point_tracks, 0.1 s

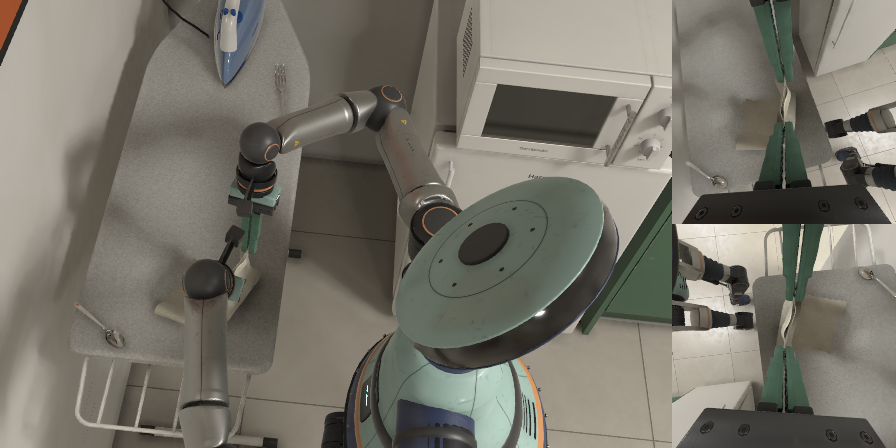R -157 39 1553, -14 75 64, -96 -27 10, 2. L -188 105 1503, 2 9 100, 95 31 -5, 3. Camera 2326, 7 -56 -82
0: (253.5, 193.1, 1.476)
1: (254.1, 246.3, 1.552)
2: (242.4, 243.0, 1.555)
10: (216.5, 281.9, 1.384)
11: (233.4, 285.2, 1.503)
12: (221.2, 281.1, 1.504)

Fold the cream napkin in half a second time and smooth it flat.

0: (246.5, 197.1, 1.487)
1: (247.0, 249.9, 1.563)
2: (236.0, 246.7, 1.565)
10: (208.4, 288.1, 1.392)
11: (225.0, 289.1, 1.512)
12: (214.3, 285.4, 1.512)
